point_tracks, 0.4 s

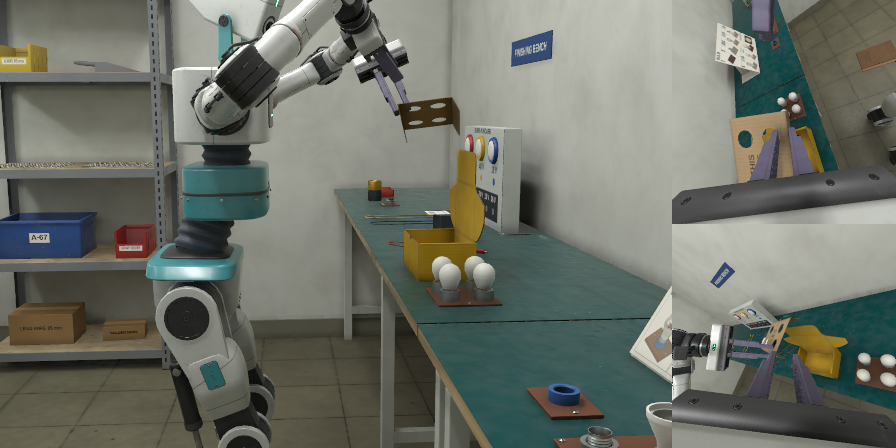R 123 -330 1561, 47 41 78, 25 79 -56, 30. L 154 -277 1727, 32 86 -40, -92 39 8, 18. Base. Camera 393, 0 -99 -15
0: (367.9, 34.8, 1.468)
1: (389.0, 61.2, 1.575)
2: (395.9, 76.7, 1.547)
10: (382.3, 67.1, 1.776)
11: (392.6, 109.2, 1.729)
12: (407.5, 102.8, 1.726)
base: (0.000, 0.000, 0.000)

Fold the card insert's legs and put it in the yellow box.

0: (383.0, 70.9, 1.483)
1: (405.6, 101.1, 1.583)
2: (413.3, 116.3, 1.542)
10: (395.3, 66.6, 1.740)
11: (397.6, 115.1, 1.717)
12: (412.7, 112.2, 1.716)
